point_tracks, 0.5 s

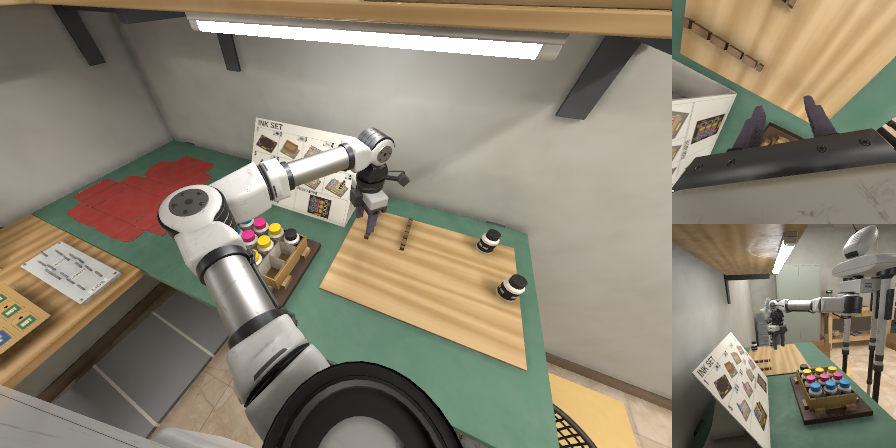R 81 -8 673, -1 70 72, 37 67 -65, 54. Base. Head 14 46. Camera 623, 0 -70 -72
0: (368.5, 185.4, 0.588)
1: (358.1, 211.6, 0.697)
2: (369.9, 229.1, 0.649)
base: (0.000, 0.000, 0.000)
head: (0.240, 0.799)

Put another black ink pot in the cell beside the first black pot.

0: (418.4, 185.2, 0.590)
1: (400.3, 211.4, 0.700)
2: (415.2, 228.8, 0.652)
